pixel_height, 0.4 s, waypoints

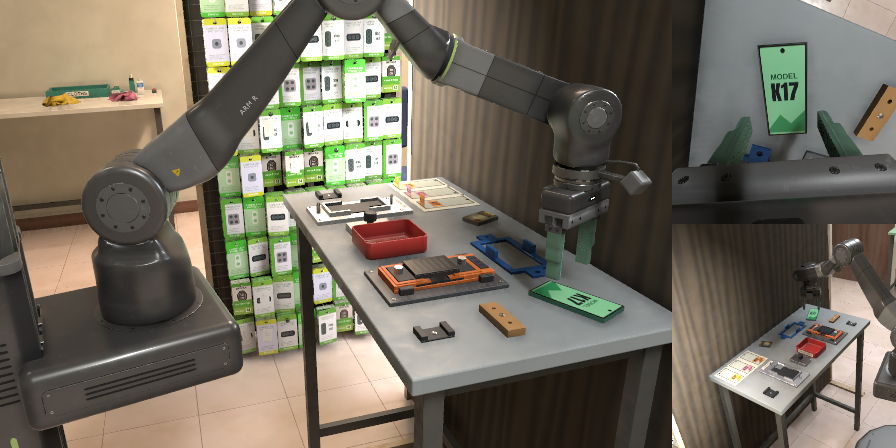R 339 378 825, 1 100 -1, -77 0 -64, 72. Base. Camera 439, -1 35 94, 100 3 0

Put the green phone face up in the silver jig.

R576281035500500500500 B500500499
